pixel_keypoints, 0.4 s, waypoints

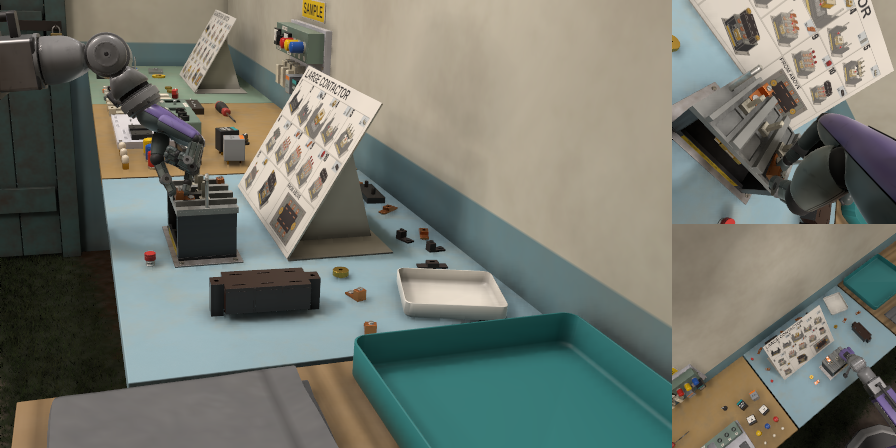R -257 -59 1206, -2 100 2, 94 1 34, 0, tips 15 39 122, 16 61 122, 7 32 71, -8 29 65, -17 30 57. Base. Camera 479, 5 -94 -34

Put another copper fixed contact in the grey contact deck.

R345339501336449501351449502t502515493i502485496m500500500r500500499l501500501 B500500500
